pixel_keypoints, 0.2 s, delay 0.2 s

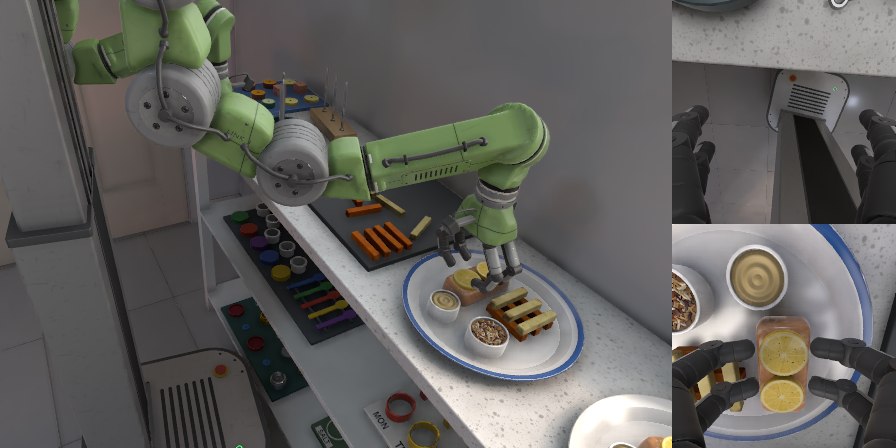R 224 83 807, -9 81 58, -52 -53 67, 42, tips 18 -30 130, 18 28 131, -18 28 130, -18 -30 130. L -265 -185 1074, -9 81 58, 56 52 -64, 126, tips 18 74 147, 18 -74 147, -18 -74 147, -18 74 147. Base. Camera 565, 9 -81 -58

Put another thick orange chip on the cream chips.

R651479494646586492619550497t500499502i500502502m500502502r500499502 L379298500395397500369357500
